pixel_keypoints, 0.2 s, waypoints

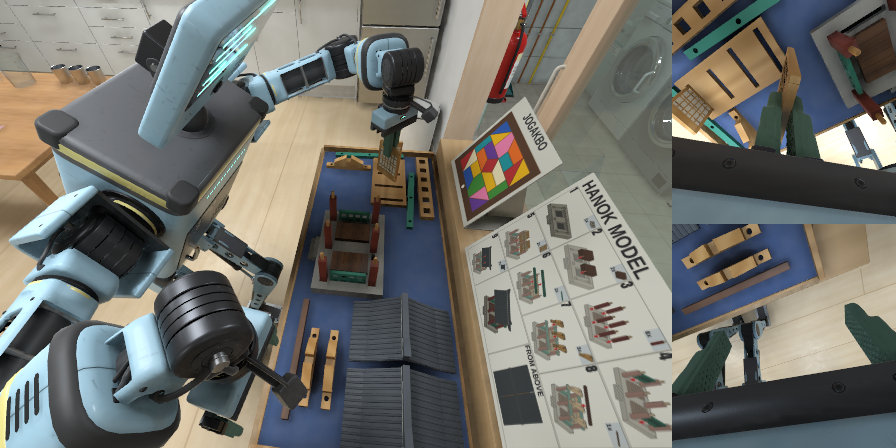R -117 223 437, 1 64 77, -28 74 -62, 110. L 140 -192 798, 1 65 76, -79 47 -39, 7. Base. Camera 1506, -1 -65 -76

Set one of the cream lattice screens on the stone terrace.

R394691499 L558327461549395468554391462 B500500500
